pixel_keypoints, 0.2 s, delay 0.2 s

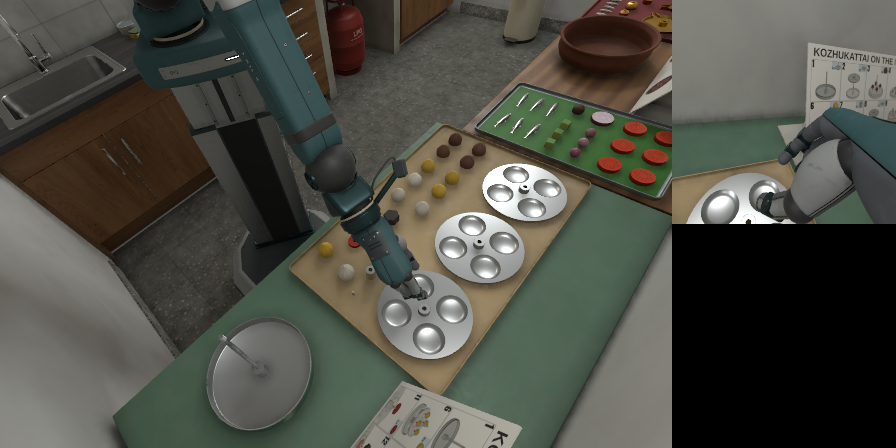R 137 92 579, 58 45 68, 11 78 -61, 24, tips 15 20 124, 15 74 126, 6 44 75. Camera 705, -14 -60 -79

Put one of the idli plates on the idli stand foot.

R546557556576576550583613547t500499500i500500500m500500500
